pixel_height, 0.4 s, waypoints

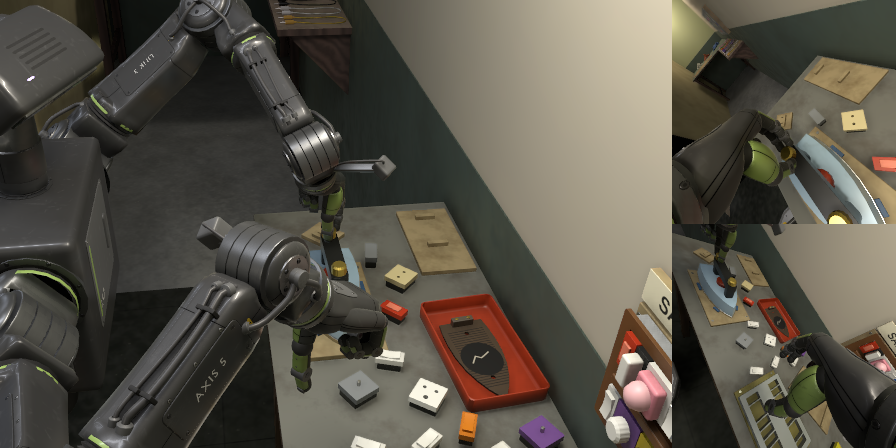R 11 570 589, 0 100 0, 72 0 70, 68, tips 15 5 125, 24 88 126, 6 88 126, -10 40 66, -21 39 59. L 6 658 987, 0 100 0, -13 0 -99, 16, tips 16 -30 124, 24 -61 125, 6 -61 125, -9 -40 64, -21 -39 58. Base. Camera 782, 1 55 84, 100 -3 0

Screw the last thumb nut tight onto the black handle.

R332361212500500500501t500499500i500500500m500501500r500500500l500500500 L329227125500593500485t500485496i498508497m500508497r500500496l501500497 B500500500
